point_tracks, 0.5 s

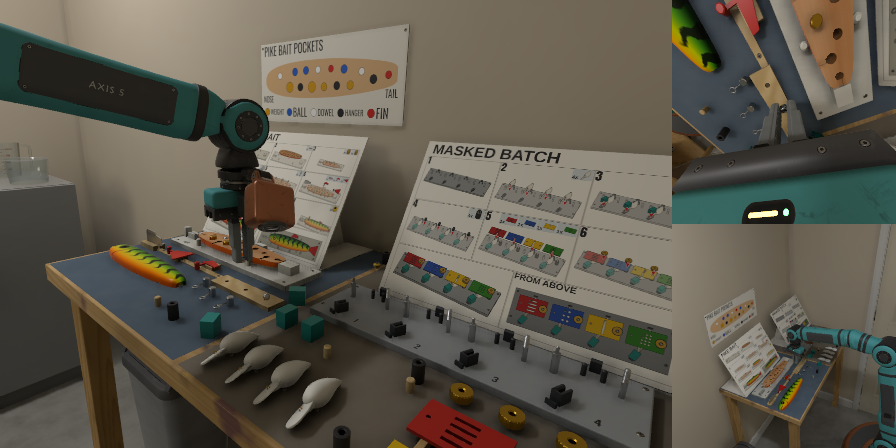R -167 54 705, -2 97 25, 79 -14 59, 10. Base. Camera 300, 3 -97 -26
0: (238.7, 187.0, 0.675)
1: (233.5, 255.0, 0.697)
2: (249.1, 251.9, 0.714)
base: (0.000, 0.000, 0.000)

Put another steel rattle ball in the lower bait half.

0: (231.8, 169.7, 0.789)
1: (229.5, 228.2, 0.814)
2: (238.7, 226.9, 0.825)
